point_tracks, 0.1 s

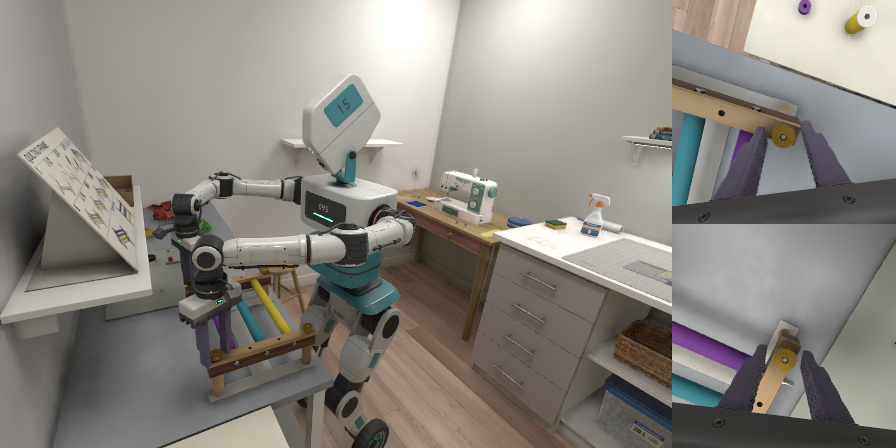R -450 186 1059, -7 94 35, -74 -28 61, 44. L -279 301 787, -7 94 35, -54 26 -80, 44. Base. Camera 709, 7 -93 -35
0: (187.8, 247.6, 1.017)
1: (196.0, 286.6, 1.039)
2: (186.1, 278.7, 1.078)
10: (211.7, 308.9, 0.745)
11: (202.9, 360.7, 0.761)
12: (225.7, 345.1, 0.812)
base: (0.000, 0.000, 0.000)

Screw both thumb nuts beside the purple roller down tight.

0: (187.7, 247.6, 1.017)
1: (199.8, 284.6, 1.051)
2: (182.2, 280.6, 1.066)
10: (211.4, 308.9, 0.745)
11: (208.3, 362.7, 0.757)
12: (220.5, 343.4, 0.817)
